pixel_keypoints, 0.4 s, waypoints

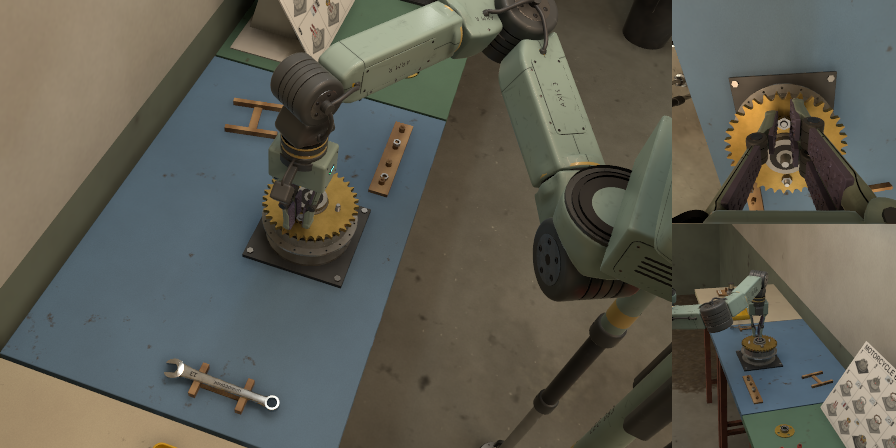R -54 -14 1013, -8 62 78, -93 -34 17, 12. Base. Camera 903, 8 -61 -79

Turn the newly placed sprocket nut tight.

R469403500480483506450486494 B500500500
